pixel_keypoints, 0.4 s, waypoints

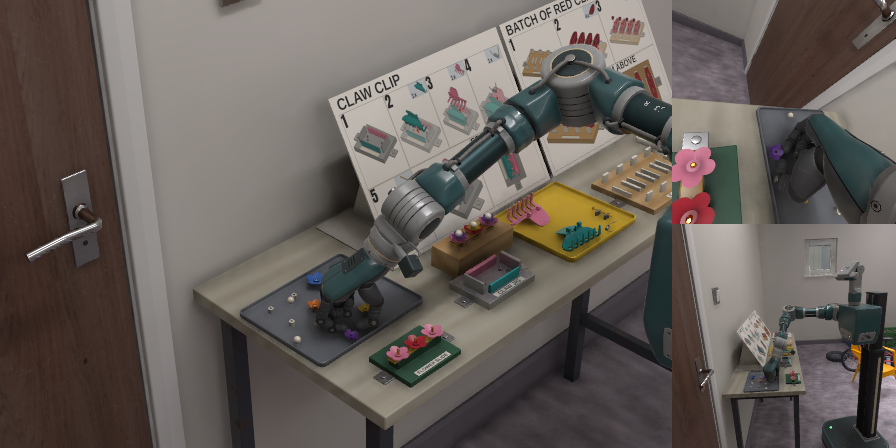R 21 165 1713, 6 85 53, -99 10 -5, 4, tips 17 32 106, 18 57 108, 7 44 69, -10 41 62, -22 40 56. Camera 1056, -2 -85 -53

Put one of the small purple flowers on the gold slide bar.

R508561499523656500502659499t500495500i499509500m500499504r500499504l500500502
